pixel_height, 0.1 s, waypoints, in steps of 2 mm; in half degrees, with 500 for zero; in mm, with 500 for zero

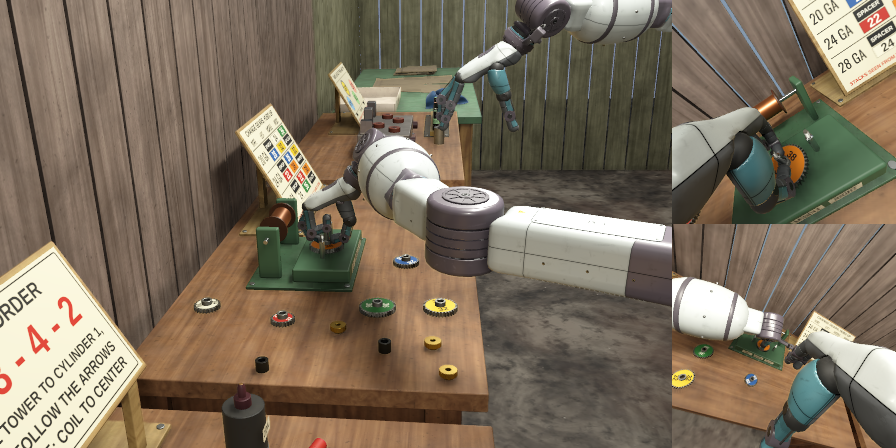R 284 314 1454, 0 100 0, -95 0 32, 119, tips 21 -14 152, 30 130 154, 6 130 155. L -44 582 1478, -3 100 3, 99 4 -16, 5, tips 26 -41 133, 26 -77 135, 9 -56 79. Camera 1483, -1 34 94, 100 4 0

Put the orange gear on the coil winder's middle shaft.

R477122585 L325235461500500500511t499509500i499492500m500501506
